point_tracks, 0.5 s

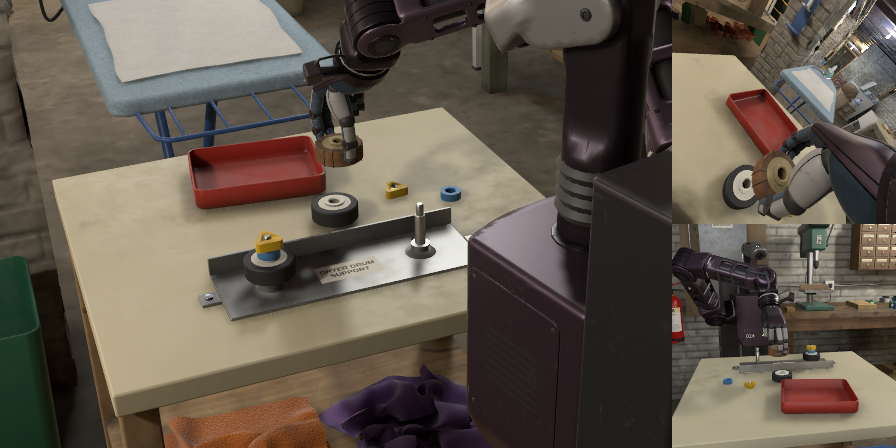R 1 -97 1347, 5 88 47, -43 -40 81, 51, tips 12 4 105, 20 68 105, 6 68 105, -8 35 48, -18 34 43. Base. Camera 661, -5 -88 -48
0: (330.2, 46.6, 1.291)
1: (348.6, 152.4, 1.318)
2: (323.1, 132.1, 1.376)
3: (0.012, 0.004, 0.105)
4: (0.020, 0.068, 0.105)
5: (0.006, 0.068, 0.105)
6: (-0.008, 0.035, 0.048)
7: (-0.018, 0.034, 0.043)
base: (0.000, 0.000, 0.000)

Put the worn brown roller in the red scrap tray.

0: (266.8, 40.4, 1.383)
1: (284.0, 136.8, 1.418)
2: (262.9, 122.6, 1.461)
3: (0.013, 0.023, 0.104)
4: (0.019, 0.058, 0.105)
5: (0.005, 0.059, 0.103)
6: (-0.008, 0.036, 0.046)
7: (-0.018, 0.035, 0.043)
